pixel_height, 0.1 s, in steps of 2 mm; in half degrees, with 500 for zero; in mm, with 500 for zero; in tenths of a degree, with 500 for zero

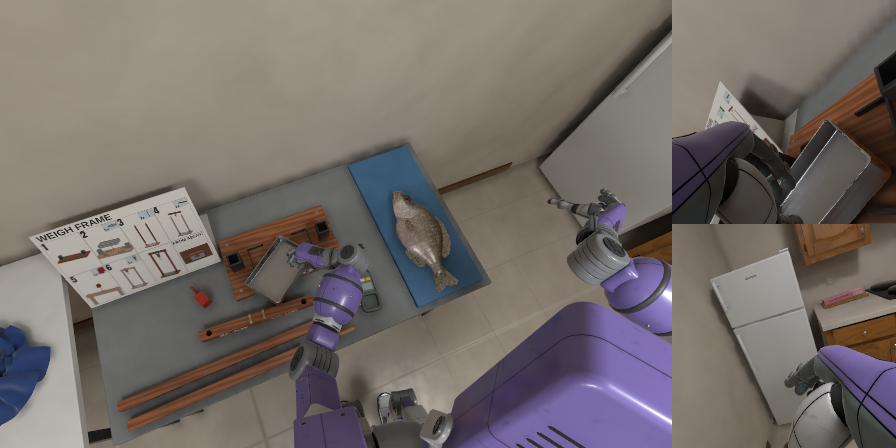R 558 714 382, -9 62 78, 99 -3 14, 96, tips 15 -12 123, 21 106 124, 4 106 125, -13 107 122. L -78 1105 341, -41 88 -25, 79 20 -58, 24, tips 15 -27 124, 24 -66 125, 6 -67 125, -10 -40 66. Base. Camera 1946, 3 92 40, 100 -3 0

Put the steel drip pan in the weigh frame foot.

R579198616 L298268414500500500496t500497500i500502500m500503500r500500500 B500500500
